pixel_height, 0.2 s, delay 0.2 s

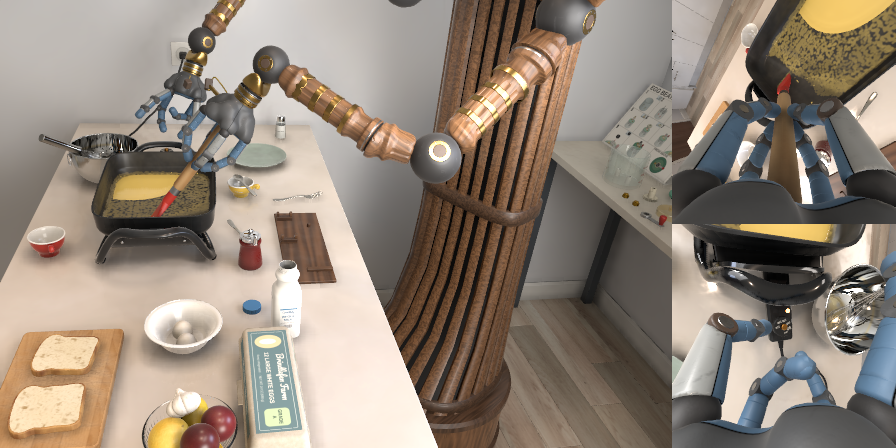R -448 705 1769, -27 88 -38, -81 0 58, 55, tips 0 -37 179, 141 0 160, 0 38 178, 26 0 113. L -278 595 1316, -58 81 -11, -11 5 99, 20, tips 0 20 178, 20 1 179, 0 -20 178, -19 0 178. Base. Camera 844, 4 49 87, 100 -8 0

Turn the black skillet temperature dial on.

R172129138500500500499i499500500m500500500r500500500 L218150273505499470485t498483490i471499482m500527483r528500482 B500500500
